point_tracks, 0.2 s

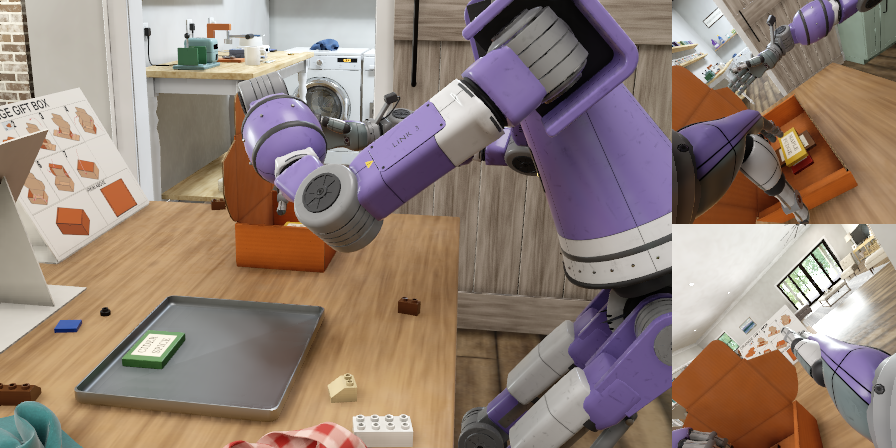R -52 -166 1594, -54 42 -73, -84 -22 50, 29, tips 56 104 74, 27 143 96, 4 153 102, -18 145 97. L -84 -44 1360, 0 95 30, -14 30 -94, 96, tips 15 13 123, 21 -106 124, 4 -107 125, -13 -107 122. Base. Camera 1248, 1 -96 -29
0: (341.2, 124.4, 1.681)
1: (320.1, 145.3, 1.581)
2: (300.5, 141.3, 1.606)
3: (0.056, 0.104, 0.074)
4: (0.027, 0.143, 0.096)
5: (0.004, 0.153, 0.102)
6: (-0.018, 0.145, 0.097)
10: (286.5, 131.4, 1.324)
11: (280.7, 207.4, 1.305)
12: (293.9, 189.9, 1.415)
13: (0.015, 0.013, 0.123)
14: (0.021, -0.106, 0.124)
15: (0.004, -0.107, 0.125)
16: (-0.013, -0.107, 0.122)
base: (0.000, 0.000, 0.000)

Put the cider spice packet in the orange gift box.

0: (341.2, 124.4, 1.681)
1: (320.0, 145.3, 1.582)
2: (300.5, 141.3, 1.606)
10: (279.9, 138.0, 1.274)
11: (274.1, 217.1, 1.255)
12: (288.4, 198.4, 1.364)
14: (0.021, -0.107, 0.125)
15: (0.004, -0.106, 0.125)
